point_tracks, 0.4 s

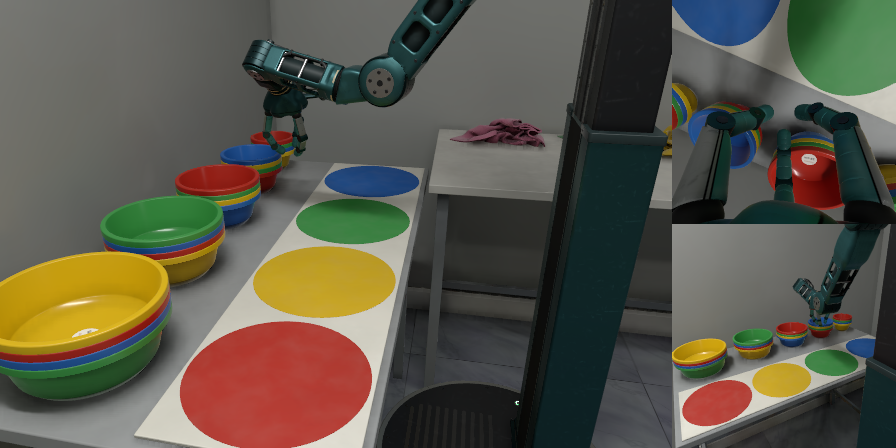R -106 -183 1268, 8 81 58, -37 56 -74, 29, tips 0 -23 152, 20 12 153, -19 11 152. Base. Camera 495, -1 -91 -40
0: (283.7, 97.8, 1.198)
1: (294.8, 141.1, 1.286)
2: (285.9, 150.6, 1.250)
3: (0.000, -0.023, 0.152)
4: (0.020, 0.012, 0.153)
5: (-0.019, 0.011, 0.152)
base: (0.000, 0.000, 0.000)

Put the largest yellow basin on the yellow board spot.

0: (267.7, 106.6, 1.110)
1: (281.5, 153.5, 1.194)
2: (270.6, 163.6, 1.158)
4: (0.020, 0.011, 0.153)
5: (-0.020, 0.011, 0.152)
